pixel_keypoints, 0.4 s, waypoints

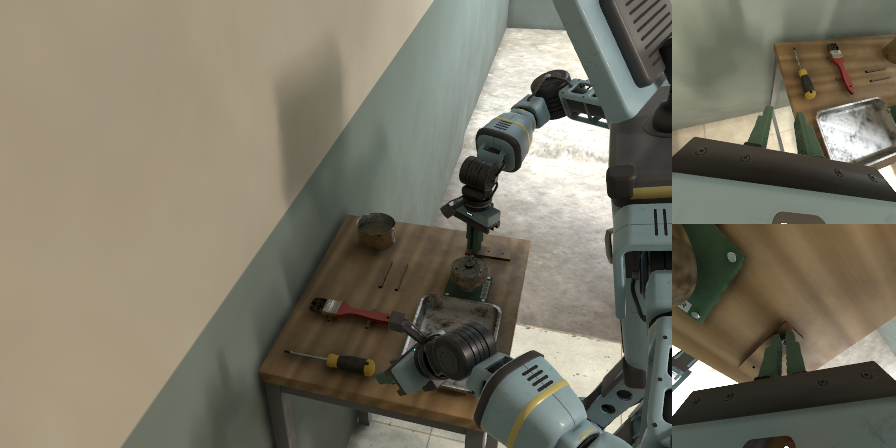R 344 53 1680, 6 82 57, -62 -42 66, 8. L 93 251 1155, -46 32 83, 69 -45 56, 31. Base. Camera 1053, -7 -82 -57

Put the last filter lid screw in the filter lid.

R638444464638510467632505464 L592701500 B500500500
